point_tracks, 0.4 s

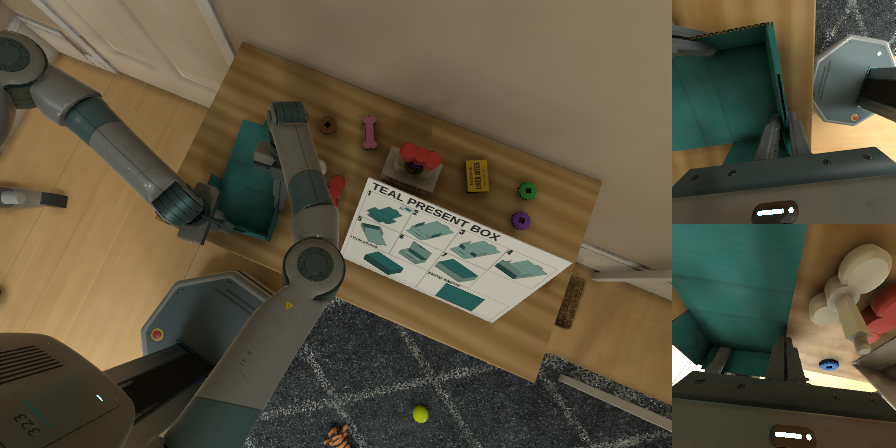R -144 -54 993, -17 62 76, 96 29 -3, 2. L -298 -2 996, 1 14 99, -30 95 -13, 16. Base. Camera 1009, -1 -15 -99
0: (282.1, 167.4, 0.901)
1: (275.0, 200.5, 0.993)
2: (283.0, 203.0, 0.993)
10: (202.7, 214.5, 0.877)
11: (216.8, 228.8, 0.993)
12: (221.5, 215.5, 0.998)
base: (0.000, 0.000, 0.000)

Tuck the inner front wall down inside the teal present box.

0: (282.6, 167.9, 0.904)
1: (275.8, 200.7, 0.996)
2: (283.2, 203.0, 0.996)
10: (202.6, 215.4, 0.874)
11: (217.1, 228.4, 0.991)
12: (220.9, 217.5, 0.994)
